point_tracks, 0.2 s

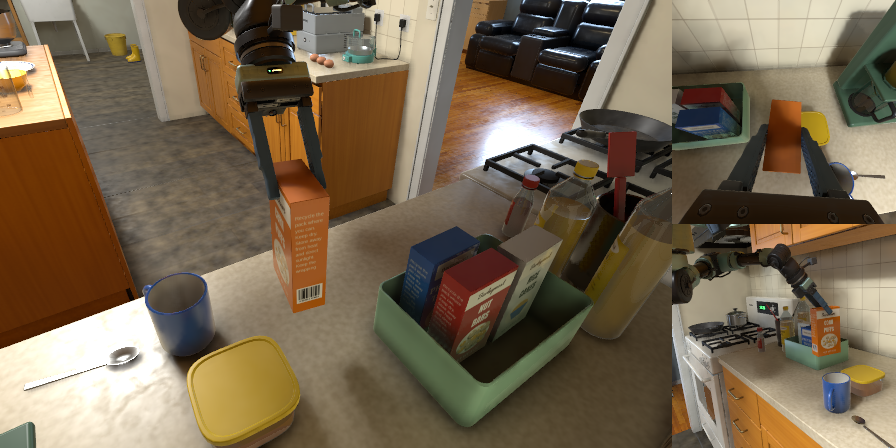R -46 -46 444, 22 97 -2, -92 20 -34, 44. Camera 504, 4 -81 -58
0: (272.5, 84.0, 0.447)
1: (320.9, 179.2, 0.455)
2: (268.0, 188.5, 0.433)

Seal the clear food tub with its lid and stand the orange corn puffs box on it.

0: (261.0, 102.7, 0.417)
1: (296.0, 210.3, 0.413)
2: (237.3, 213.3, 0.405)
